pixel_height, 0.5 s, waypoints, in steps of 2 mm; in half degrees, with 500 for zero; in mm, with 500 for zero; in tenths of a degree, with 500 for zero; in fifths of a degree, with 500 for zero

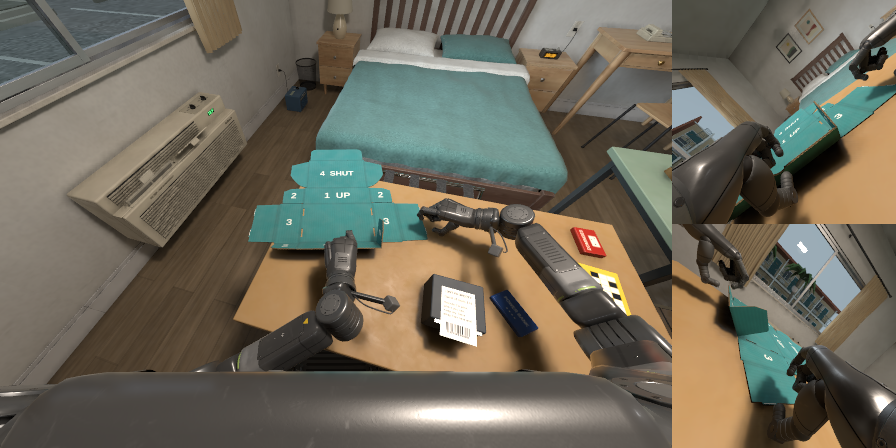R 283 583 405, -44 87 23, -77 -50 40, 27, tips 16 17 107, 16 76 108, 6 43 74, -10 40 66, -22 39 60. L 27 545 290, 0 85 53, -6 53 -85, 13, tips 17 -27 107, 17 -67 108, 6 -43 75, -10 -40 66, -22 -39 60. Base. Head 0 54. Camera 1410, 0 82 57, 100 0 0

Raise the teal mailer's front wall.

R425224414500500500501t500500500i500500500m500500500r500500500l500500500 L345250432500500500499t500499500i500501500m500500500r500500500l500500500 B500500500
